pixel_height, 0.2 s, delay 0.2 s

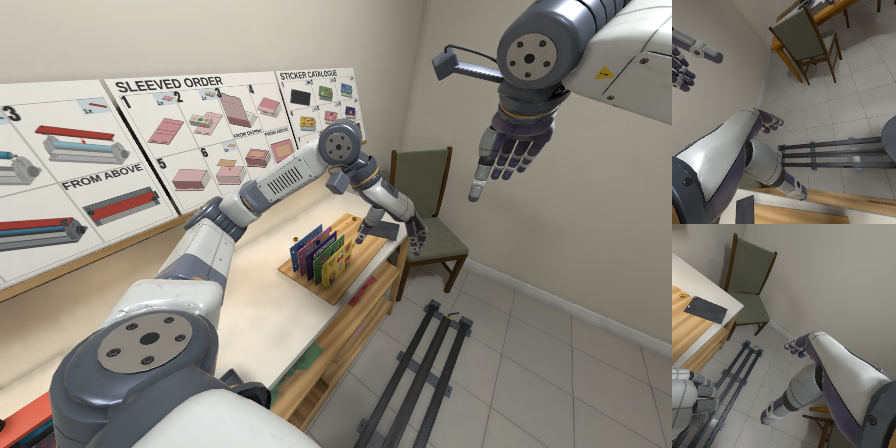R 258 175 359, 0 100 0, 64 0 77, 96, tips 15 -12 123, 21 106 124, 4 106 125, -13 107 122, -28 104 102. L 107 311 349, 0 100 0, -97 0 25, 96, tips 15 12 123, 21 -106 124, 4 -106 125, -13 -107 122, -28 -104 102. Base. Head 39 37. Camera 635, 0 60 80, 100 0 0

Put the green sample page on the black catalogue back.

R482181460 L386243324 B518500529
